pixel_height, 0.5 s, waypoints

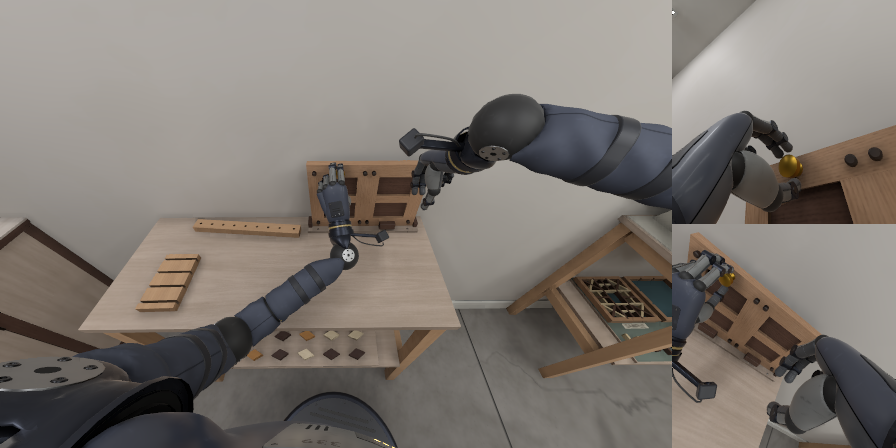R 185 315 374, 0 100 1, -1 -1 100, 32, tips 15 24 124, 24 70 125, 6 70 126, -10 40 66, -22 39 60. L 10 367 526, 0 -1 100, 24 97 1, 33, tips 15 -23 124, 23 -71 125, 6 -71 125, -10 -40 66, -22 -40 60. Base. Head 12 47. Camera 617, 0 73 68, 100 0 0

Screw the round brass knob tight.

R421196302500500500501t500501500i500500500r500500500l500500500 L339175248500500446501t500499500r500500500l500500499 B500500500 E501500
